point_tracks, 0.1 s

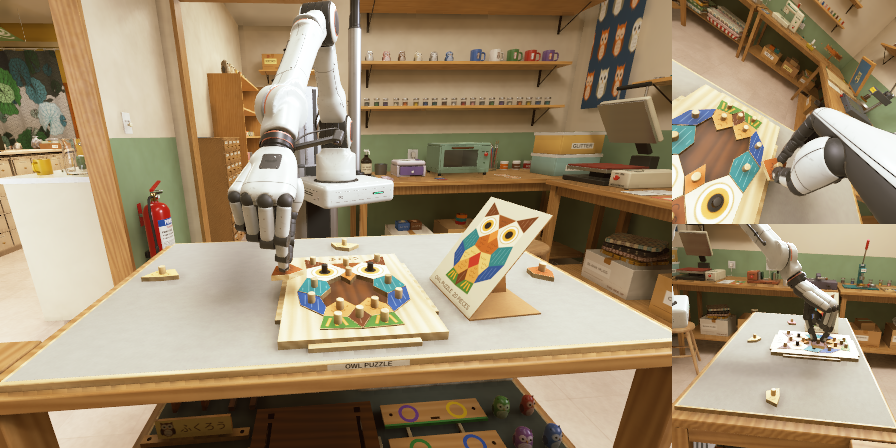R -91 58 549, 1 96 27, -5 27 -96, 0, tips 21 52 177, 23 82 178, 10 64 91, -14 59 82, -31 59 74. Base. Camera 1119, -1 -96 -27
0: (279.9, 188.5, 0.517)
1: (284.7, 254.0, 0.559)
2: (282.3, 258.2, 0.539)
3: (0.021, 0.052, 0.177)
4: (0.023, 0.082, 0.178)
5: (0.010, 0.064, 0.091)
6: (-0.014, 0.059, 0.082)
7: (-0.031, 0.059, 0.074)
base: (0.000, 0.000, 0.000)

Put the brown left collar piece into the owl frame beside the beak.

0: (284.8, 188.3, 0.519)
1: (289.1, 253.8, 0.560)
2: (288.2, 257.9, 0.541)
3: (0.022, 0.059, 0.175)
4: (0.023, 0.075, 0.176)
5: (0.009, 0.064, 0.091)
6: (-0.014, 0.060, 0.081)
7: (-0.030, 0.059, 0.074)
